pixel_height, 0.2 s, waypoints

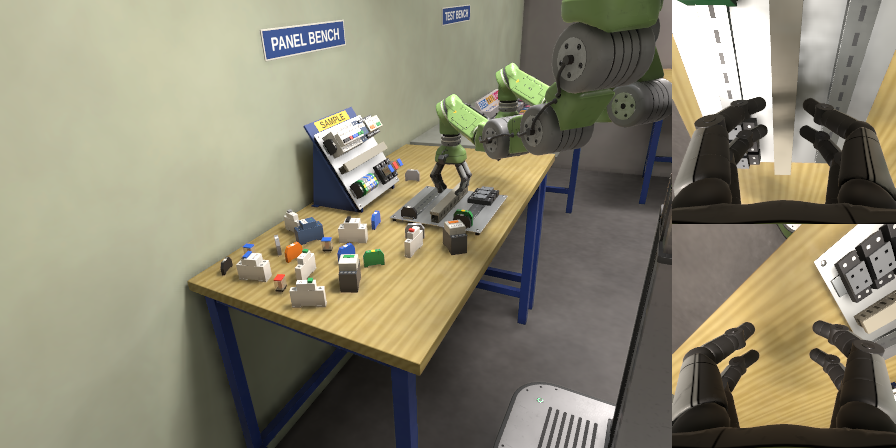R 544 484 1483, 0 100 -1, -94 0 -33, 64, tips 18 -40 147, 18 40 147, -18 40 146, -18 -40 146. L 320 536 1334, 0 100 0, -83 0 56, 40, tips 18 28 146, 18 -28 146, -18 -28 146, -18 28 146. Base. Camera 614, -4 42 90, 99 10 0

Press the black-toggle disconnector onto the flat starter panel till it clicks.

R504152130500500500499t500500501i500500500m500500500r500500500 L450186082500500500501t500500501i500499500m500499500r500501500 B500500500
